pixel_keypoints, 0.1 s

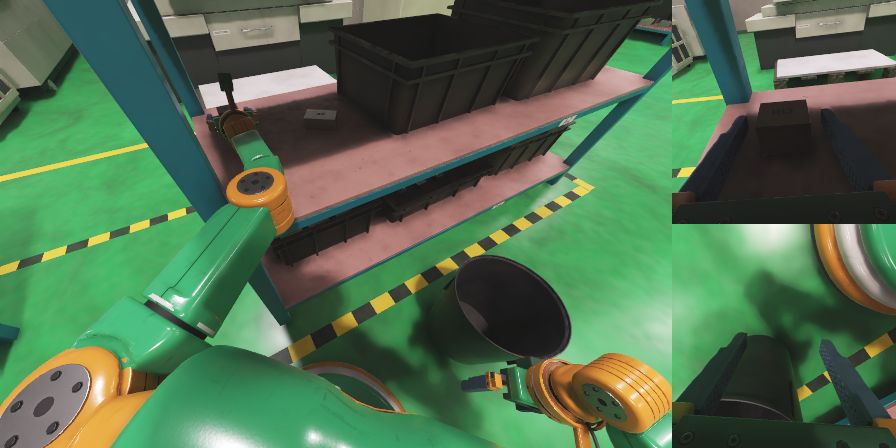R 285 308 403, 0 62 78, -95 -23 19, 80. L -278 -285 583, -46 -52 72, 88 -36 30, 80. Camera 782, 0 -62 -78

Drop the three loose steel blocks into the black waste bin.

R704750500 L399348501412330501373342501
